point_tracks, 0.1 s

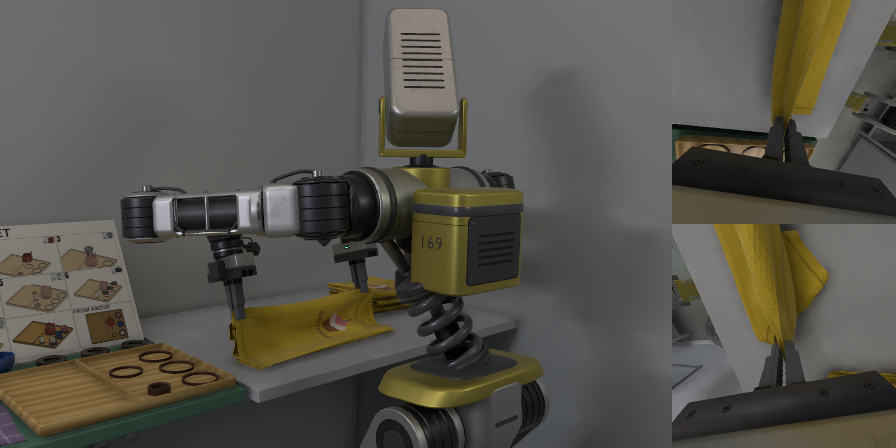R 63 160 1659, 17 98 -7, -69 17 70, 6. L -203 187 1384, 17 98 -8, 69 -17 -70, 5. Base. Camera 432, 1 -99 -11
0: (352.3, 239.9, 1.667)
1: (364.3, 286.9, 1.650)
2: (356.8, 288.0, 1.668)
10: (227.9, 255.9, 1.393)
11: (240.5, 312.5, 1.375)
12: (233.5, 313.5, 1.393)
base: (0.000, 0.000, 0.000)

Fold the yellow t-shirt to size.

0: (348.0, 244.1, 1.679)
1: (360.1, 290.7, 1.661)
2: (354.5, 291.7, 1.675)
10: (223.3, 260.5, 1.405)
11: (236.6, 316.3, 1.386)
12: (231.1, 317.4, 1.400)
